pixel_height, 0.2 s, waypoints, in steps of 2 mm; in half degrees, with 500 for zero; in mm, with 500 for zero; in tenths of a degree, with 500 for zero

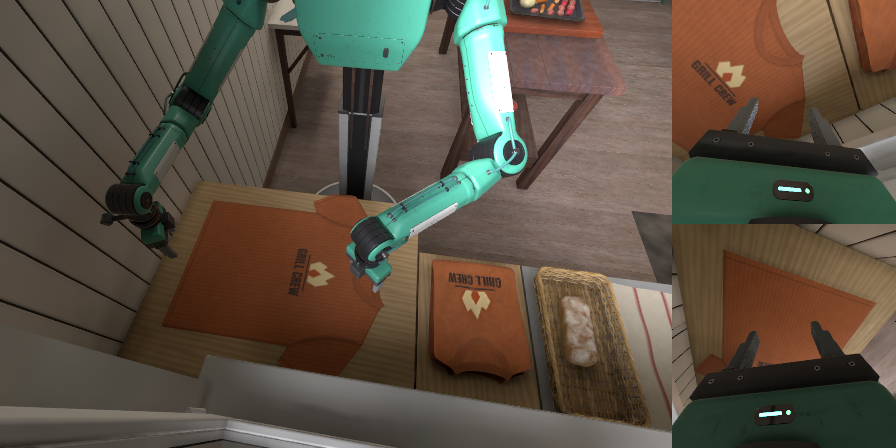R -477 820 432, 1 100 1, -32 0 95, 77. L 68 814 323, 0 100 0, 64 0 -77, 74. Base. Camera 1871, -1 86 51, 100 1 0

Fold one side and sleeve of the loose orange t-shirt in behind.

R165244527500511500500 L366278529500520500498
